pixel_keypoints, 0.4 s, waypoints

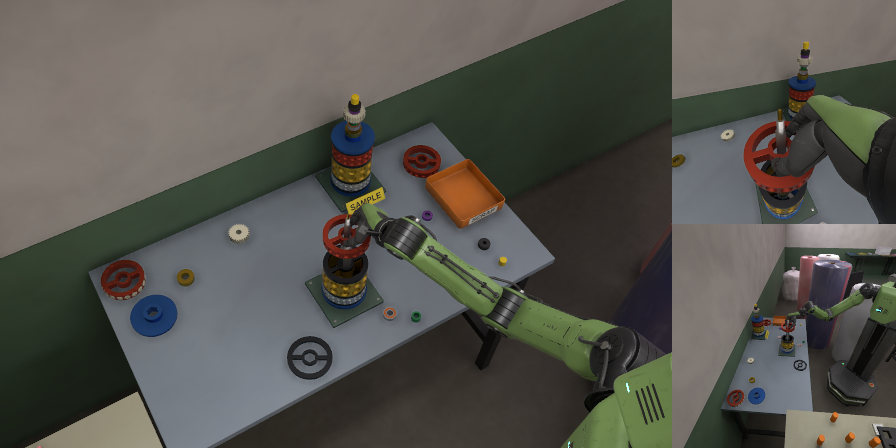R 29 23 1605, -56 43 71, 11 -81 58, 19, tips 15 24 124, 14 70 125, 7 45 63, -10 43 56. Base. Camera 1590, 2 -58 -81

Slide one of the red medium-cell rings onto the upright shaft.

R543482506512522509512510503t503522494i504480494m500500500r500500500 B500500500
